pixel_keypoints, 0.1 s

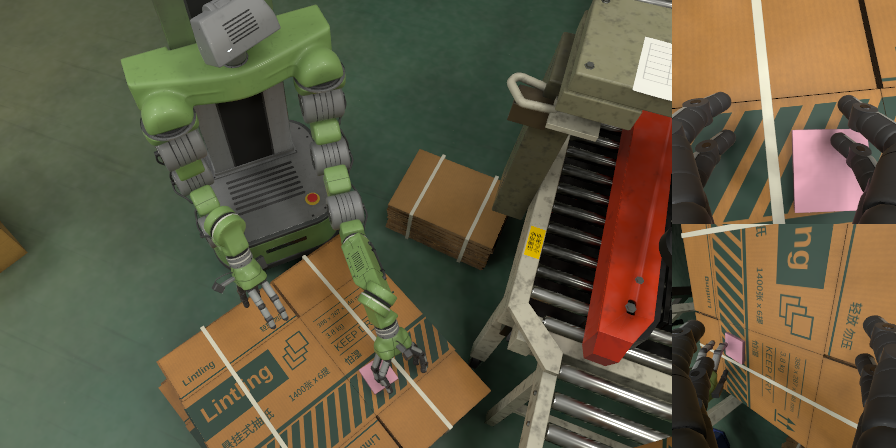R -182 217 1330, 30 84 45, -56 -22 80, 126, tips 18 -74 146, 18 74 147, -18 74 147, -18 -74 147. L 175 395 1371, 30 85 43, -86 43 -26, 88, tips 18 52 147, 18 -52 147, -18 -52 147, -18 52 146. Camera 1671, -2 -51 -86

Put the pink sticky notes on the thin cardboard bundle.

R410570500441642500416611500t500500500i500500500m500500500r500500500 L553673505547741506583706506i500500500m500500500r500500501
